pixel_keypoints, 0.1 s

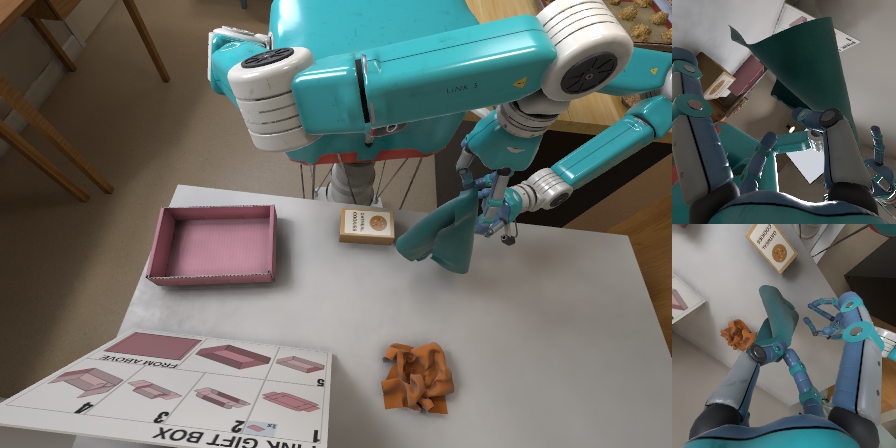R 208 -63 487, -5 46 89, 100 6 2, 0, tips 0 -5 124, 76 0 121, 0 7 124, -75 0 122. L 261 -10 670, -94 31 -16, 35 84 -42, 28, tips 0 21 123, 96 0 108, 0 -21 123, -96 0 108. Base. Camera 1488, 5 -46 -88

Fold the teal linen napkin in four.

R679349500t500517489i500500500m500479486r500500500 L669465500627508498614476502t500500500i500500500m500500500r500500500 B500500500
